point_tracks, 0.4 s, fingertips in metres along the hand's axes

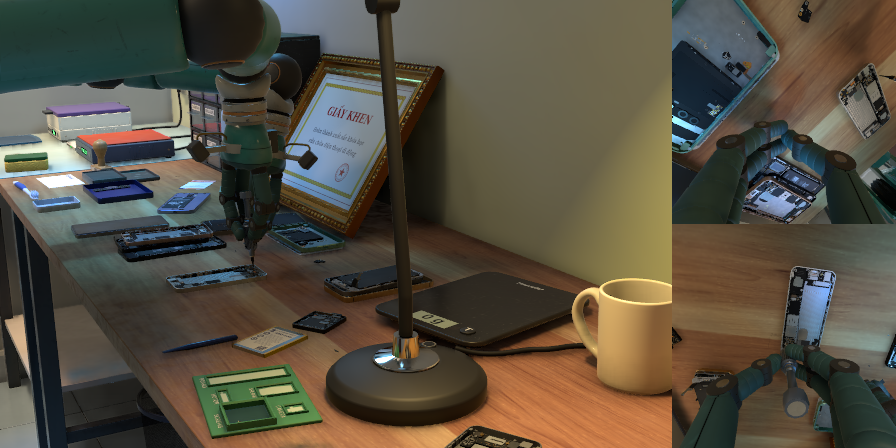R -117 7 1269, 3 97 24, -58 -18 80, 3, tips 0 -10 145, 12 9 146, -12 12 146. L -129 6 1426, -17 98 1, -34 -5 -94, 0, tips 0 6 145, 12 -4 146, -12 -3 146. Base. Camera 391, -2 -97 -25
0: (245.2, 141.3, 1.240)
1: (253.9, 229.8, 1.260)
2: (245.3, 226.6, 1.278)
3 thumb: (0.000, -0.010, 0.145)
4 index: (0.012, 0.009, 0.146)
5 middle: (-0.012, 0.012, 0.146)
10: (264.8, 149.7, 1.425)
11: (248.6, 226.3, 1.417)
12: (254.2, 226.9, 1.435)
13 thumb: (0.000, 0.006, 0.145)
14 index: (0.012, -0.004, 0.146)
15 middle: (-0.012, -0.003, 0.146)
base: (0.000, 0.000, 0.000)

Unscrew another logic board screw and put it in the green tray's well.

0: (243.8, 141.5, 1.242)
1: (246.3, 230.0, 1.262)
2: (250.3, 226.3, 1.281)
3 thumb: (0.000, 0.011, 0.134)
4 index: (0.012, -0.002, 0.141)
5 middle: (-0.012, -0.009, 0.136)
10: (264.8, 149.8, 1.425)
11: (248.6, 226.4, 1.417)
12: (254.2, 227.0, 1.435)
13 thumb: (0.000, 0.004, 0.144)
14 index: (0.012, -0.002, 0.145)
15 middle: (-0.012, -0.002, 0.146)
